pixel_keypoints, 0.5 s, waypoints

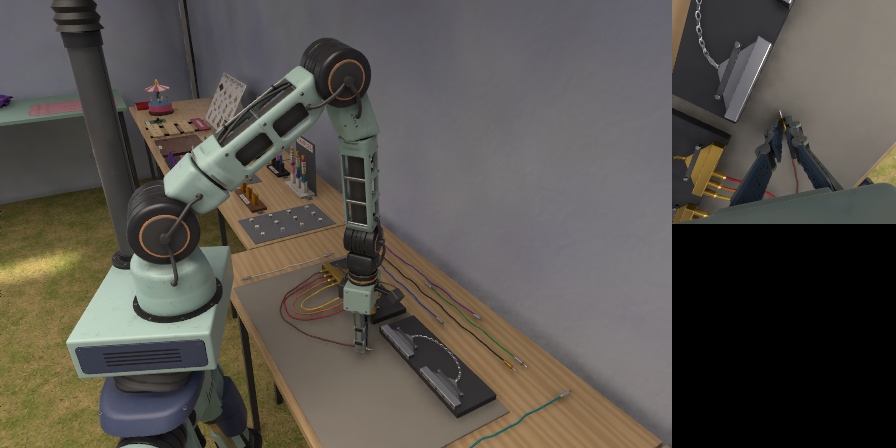R 59 276 1100, 1 88 47, -31 45 -84, 8. Base. Camera 791, -1 -88 -47

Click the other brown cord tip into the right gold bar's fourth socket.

R512575542511632537513640543
